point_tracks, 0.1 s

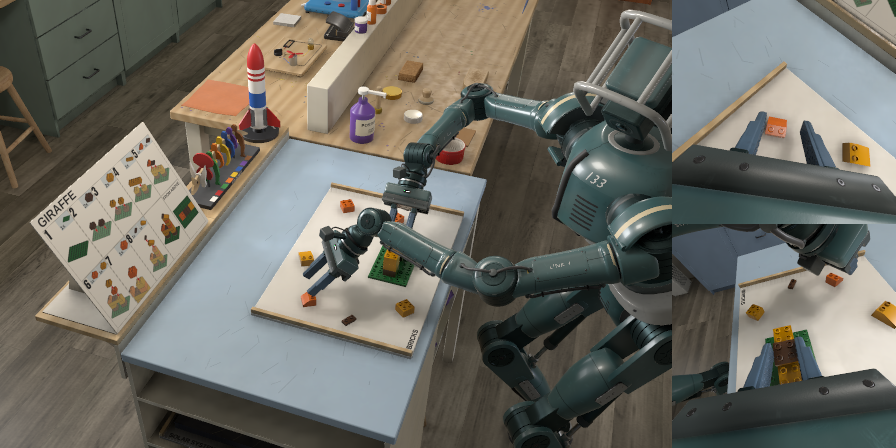R 146 29 1781, -28 94 -18, -94 -23 26, 31. L -56 133 1702, -68 65 34, -20 -61 77, 48. Base. Camera 1221, 2 -79 -62
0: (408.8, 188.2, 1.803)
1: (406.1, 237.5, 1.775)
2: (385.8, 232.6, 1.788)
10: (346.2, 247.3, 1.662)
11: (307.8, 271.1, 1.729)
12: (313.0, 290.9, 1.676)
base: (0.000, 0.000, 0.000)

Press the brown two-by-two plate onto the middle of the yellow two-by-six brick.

0: (408.8, 189.1, 1.803)
1: (399.9, 236.9, 1.779)
2: (391.9, 235.0, 1.784)
10: (346.2, 247.5, 1.661)
11: (307.8, 271.4, 1.728)
12: (313.0, 291.2, 1.676)
